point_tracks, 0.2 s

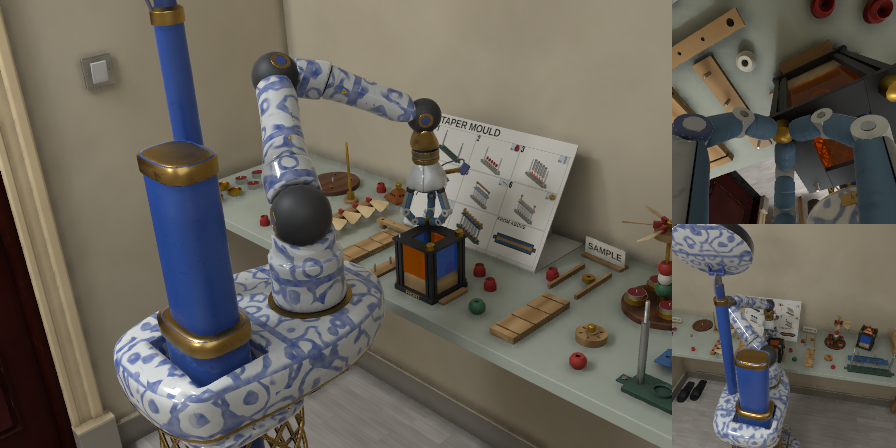R 208 -2 1780, 9 90 42, -26 43 -87, 12, tips 0 -15 132, 11 7 132, -11 8 132. Base. Camera 891, -8 -90 -42
0: (425.4, 172.4, 1.729)
1: (428.7, 219.1, 1.794)
2: (426.4, 225.2, 1.766)
3: (0.000, -0.015, 0.132)
4: (0.011, 0.007, 0.132)
5: (-0.011, 0.008, 0.132)
base: (0.000, 0.000, 0.000)

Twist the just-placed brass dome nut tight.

0: (425.9, 172.2, 1.731)
1: (428.9, 220.0, 1.790)
2: (427.2, 223.8, 1.772)
3: (0.000, -0.003, 0.123)
4: (-0.005, -0.003, 0.118)
5: (0.006, -0.004, 0.117)
